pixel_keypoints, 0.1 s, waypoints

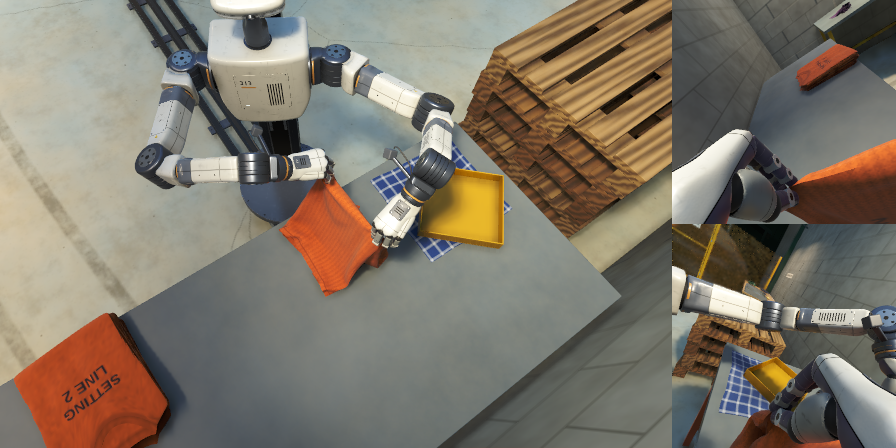R -33 -148 1090, 33 14 93, 90 -34 -27, 0, tips 15 42 124, 23 50 126, 8 52 127, -13 47 122, -27 49 109. L 105 28 1016, -17 49 86, 63 -61 47, 1, tips 15 -37 126, 22 -52 126, 4 -52 126, -13 -47 121, -27 -49 109. Base. Camera 2006, 2 -40 -91

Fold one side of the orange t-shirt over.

R471389493486411493493407492t504533481i496479490m496487493r500500500l500500500 L557471489546506489543511493t505459479i497522490m501511495r500499500l500500500
